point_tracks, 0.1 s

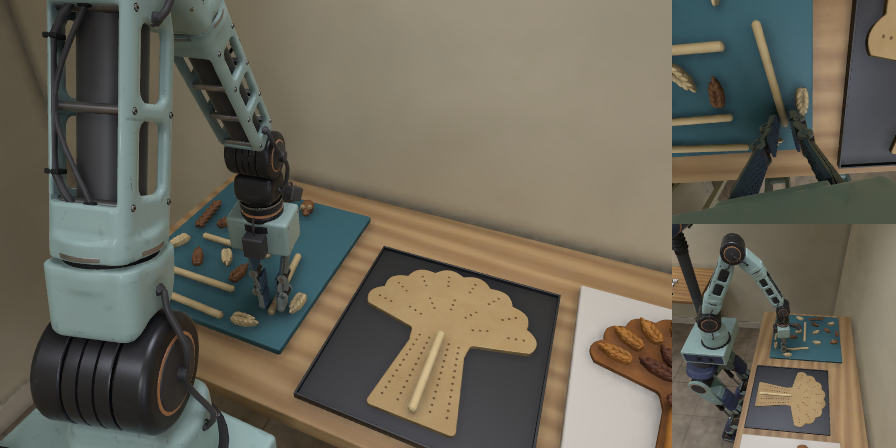R -108 124 877, 1 79 61, 97 14 -20, 20. Base. Camera 674, -1 -80 -60
0: (265.3, 241.3, 0.804)
1: (261.0, 293.6, 0.881)
2: (282.9, 297.6, 0.873)
base: (0.000, 0.000, 0.000)

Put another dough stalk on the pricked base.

0: (265.8, 245.6, 0.810)
1: (261.5, 297.2, 0.886)
2: (283.3, 301.2, 0.878)
